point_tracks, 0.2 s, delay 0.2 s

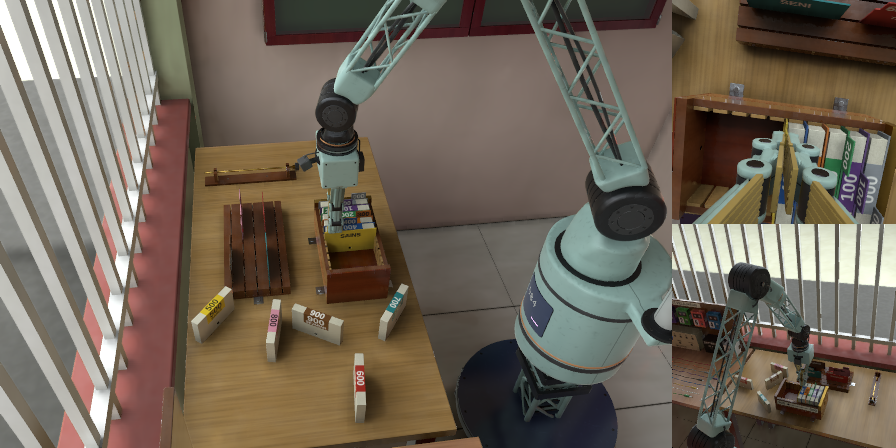R -3 0 1466, -2 72 69, -14 -69 71, 1. Base. Camera 1156, 2 -72 -69
0: (334.9, 185.3, 1.383)
1: (334.5, 225.8, 1.459)
2: (333.3, 220.1, 1.473)
base: (0.000, 0.000, 0.000)

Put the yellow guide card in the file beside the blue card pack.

0: (334.8, 184.8, 1.383)
1: (335.5, 231.1, 1.444)
2: (332.1, 214.1, 1.487)
